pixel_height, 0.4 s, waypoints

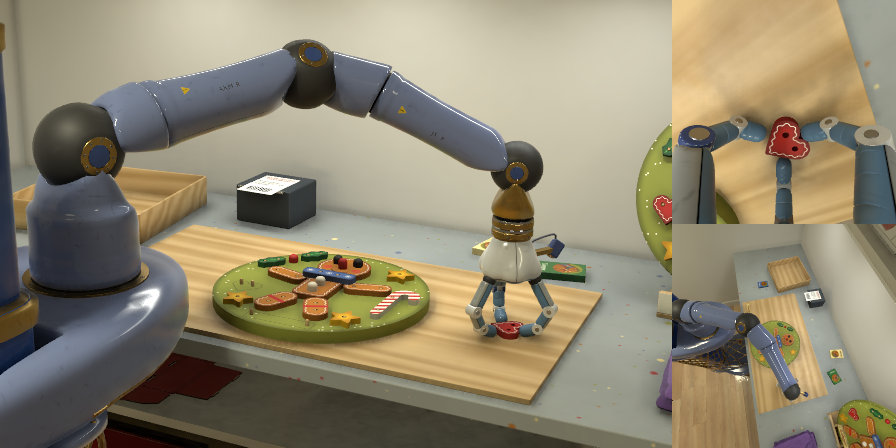R 261 641 1506, 0 100 0, 6 0 -100, 42, tips 0 -29 133, 25 14 133, -25 14 133. Base. Camera 650, 0 30 95, 100 -2 0

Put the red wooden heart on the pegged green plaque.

R504331009500500500488t500506500i494497500m505497500 B500500500
